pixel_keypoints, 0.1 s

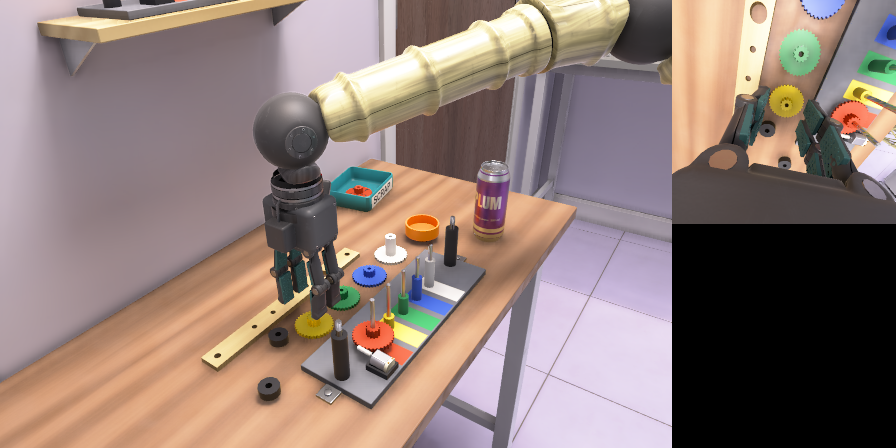R -37 93 701, 6 86 50, 79 26 -55, 47. Camera 488, -6 -86 -50

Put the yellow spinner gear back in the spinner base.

R465491502454591502491617503
